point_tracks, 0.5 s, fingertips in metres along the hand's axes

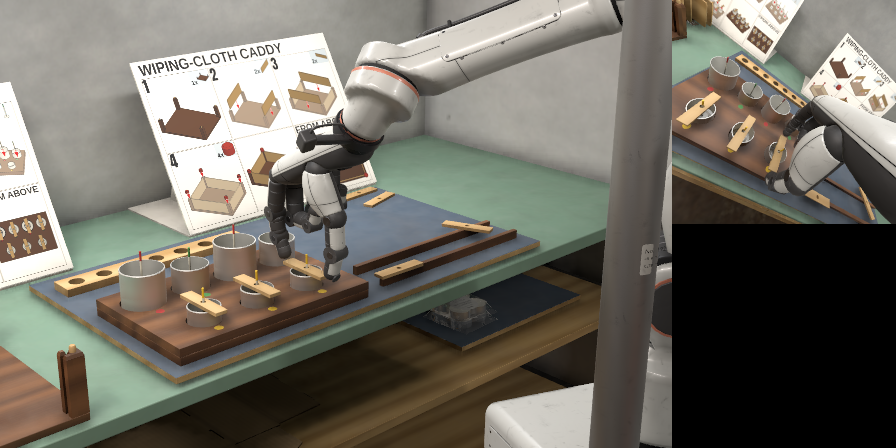R -39 43 1460, 1 94 34, -64 -26 72, 53, tips 21 15 176, 21 117 178, 9 62 106, -14 57 93, -31 56 84. Base. Camera 1413, -1 -94 -34
0: (304.4, 169.8, 1.419)
1: (323.2, 262.3, 1.433)
2: (289.5, 247.4, 1.486)
3 thumb: (0.021, 0.015, 0.176)
4 index: (0.021, 0.117, 0.178)
5 middle: (0.009, 0.062, 0.106)
6 ring: (-0.014, 0.057, 0.093)
7 little: (-0.031, 0.056, 0.084)
base: (0.000, 0.000, 0.000)

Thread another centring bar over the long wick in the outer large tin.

0: (312.3, 142.4, 1.443)
1: (329.0, 233.2, 1.459)
2: (298.7, 220.2, 1.509)
3 thumb: (0.021, 0.018, 0.176)
4 index: (0.021, 0.115, 0.178)
7 little: (-0.030, 0.056, 0.084)
